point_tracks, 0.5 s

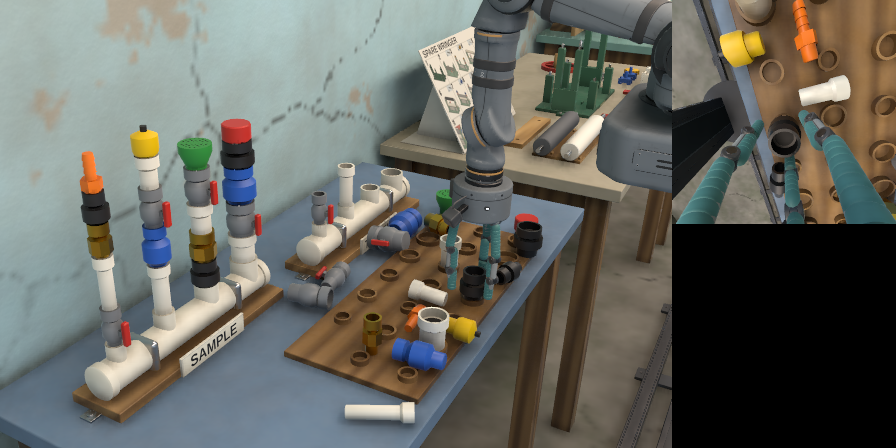R 250 105 1390, 0 90 43, -100 -1 0, 63. Base. Camera 1504, 0 -90 -43
0: (478.6, 221.1, 1.339)
1: (495.9, 281.2, 1.390)
2: (450.0, 280.9, 1.390)
base: (0.000, 0.000, 0.000)

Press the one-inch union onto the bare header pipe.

0: (478.5, 221.9, 1.340)
1: (489.3, 281.9, 1.391)
2: (456.6, 281.7, 1.391)
